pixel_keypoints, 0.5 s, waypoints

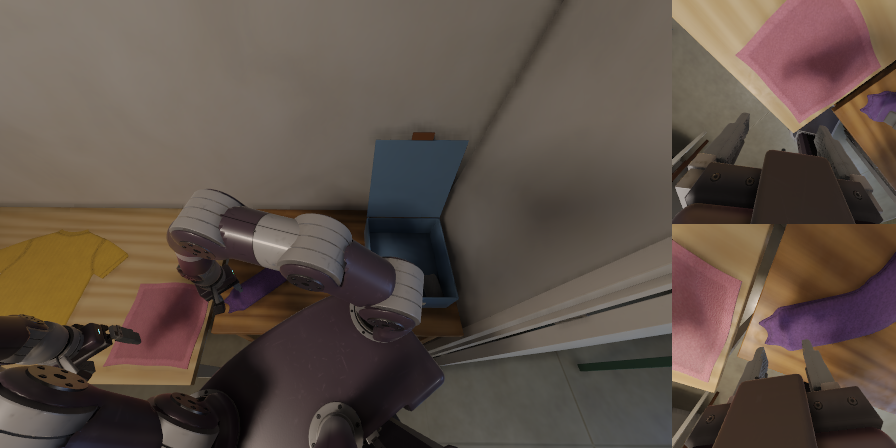R -328 213 794, 0 53 85, 81 -50 32, 50. L -538 309 619, 1 53 85, 80 -51 31, 94. Base. Head -33 58. Camera 872, 0 -53 -85

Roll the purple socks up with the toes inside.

R387588584391616574411597572 L233681500 B500500500
